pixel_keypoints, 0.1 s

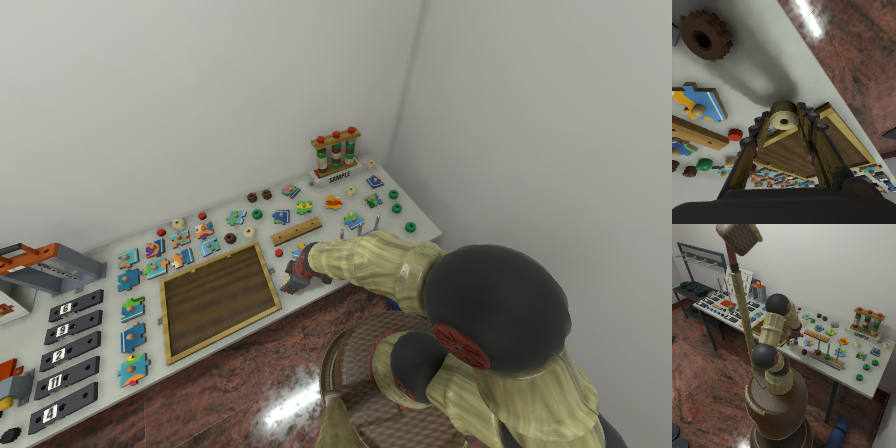R -164 208 800, -41 44 80, -21 81 -55, 42. Base. Head -9 56. Camera 831, 0 -56 -83

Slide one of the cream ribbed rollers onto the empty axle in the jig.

R465560450457565453453586459 B500500500
